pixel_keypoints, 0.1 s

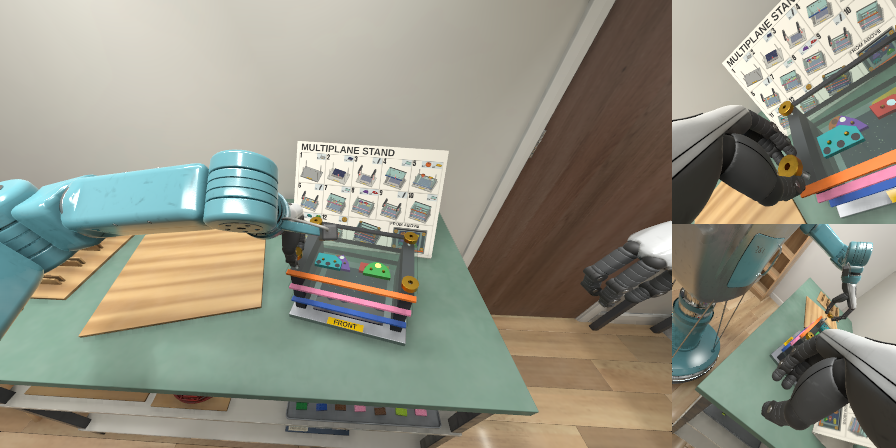R 389 96 317, 0 77 63, -100 -3 3, 26, tips 16 26 125, 24 67 126, 6 68 126. L -78 54 438, 0 77 64, 0 64 -77, 23, tips 15 -27 124, 24 -65 125, 6 -65 125. Base. Head 4 39. Camera 507, 0 -77 -63

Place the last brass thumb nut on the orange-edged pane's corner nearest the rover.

R863503500798604500766602500t500500500i500500500m500500500 L450467514458552525460536499t501487496i499507498m500505498 B500500500 E500500
